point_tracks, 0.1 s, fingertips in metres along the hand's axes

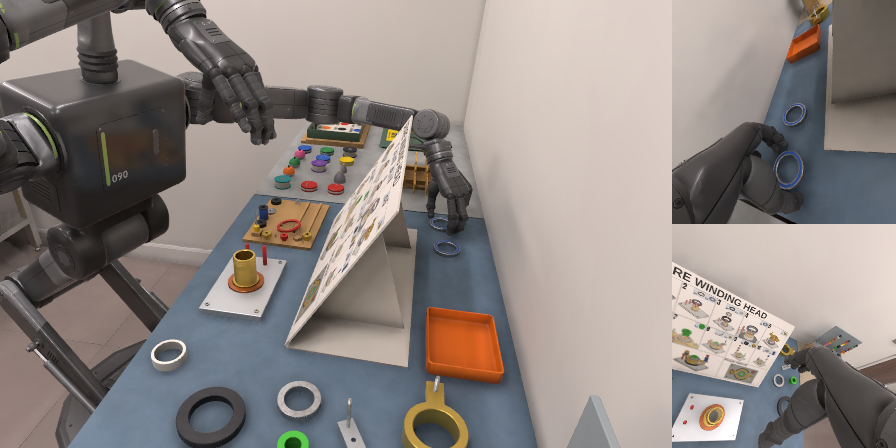R -143 -140 648, -4 87 50, 87 27 -41, 96, tips 15 -12 123, 21 106 124, 4 106 125, -13 107 122, -28 104 102. L 245 -7 1071, -3 88 48, -42 -45 79, 67, tips 14 -5 124, 23 -88 126, 6 -88 125, -10 -40 66, -21 -39 60. Base. Camera 533, 3 -87 -50
0: (226.1, 31.2, 0.588)
1: (201.9, 115.7, 0.672)
2: (266.5, 130.8, 0.624)
3 thumb: (0.015, -0.012, 0.123)
4 index: (0.021, 0.106, 0.124)
5 middle: (0.004, 0.106, 0.125)
6 ring: (-0.013, 0.107, 0.122)
7 little: (-0.028, 0.104, 0.102)
10: (448.3, 171.9, 1.013)
11: (429.6, 211.9, 1.105)
12: (452.5, 228.6, 1.036)
13 thumb: (0.014, -0.005, 0.124)
14 index: (0.023, -0.088, 0.126)
15 middle: (0.006, -0.088, 0.125)
16 ring: (-0.010, -0.040, 0.066)
17 little: (-0.021, -0.039, 0.060)
base: (0.000, 0.000, 0.000)

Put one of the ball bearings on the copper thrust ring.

0: (226.8, 31.6, 0.588)
1: (202.4, 116.0, 0.672)
2: (267.0, 131.2, 0.624)
10: (447.9, 173.2, 1.015)
11: (429.4, 213.1, 1.106)
12: (451.7, 229.6, 1.039)
13 thumb: (0.015, -0.007, 0.124)
14 index: (0.023, -0.087, 0.126)
15 middle: (0.006, -0.086, 0.125)
16 ring: (-0.011, -0.040, 0.066)
